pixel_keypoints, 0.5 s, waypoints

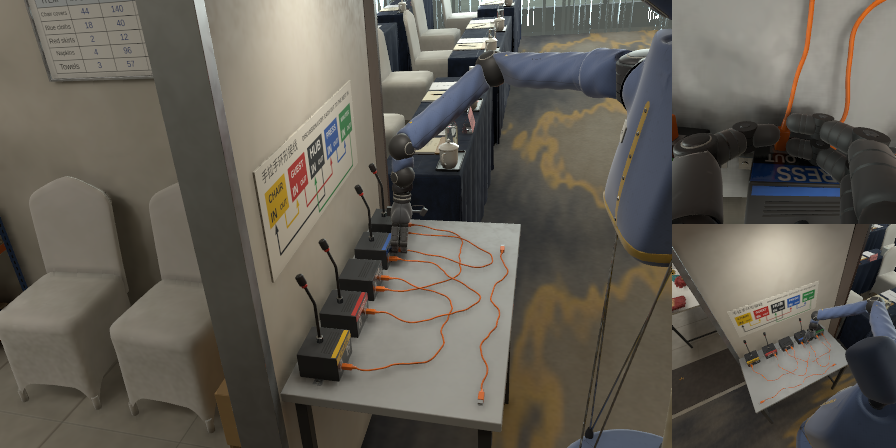R 220 88 2130, 1 93 37, -18 36 -91, 6, tips 0 -16 159, 15 12 160, -15 13 160. Base. Camera 1085, -10 -89 -45

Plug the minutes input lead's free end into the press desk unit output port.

R564488500563533502562540497t500496500i500507500m500504499 B500500500
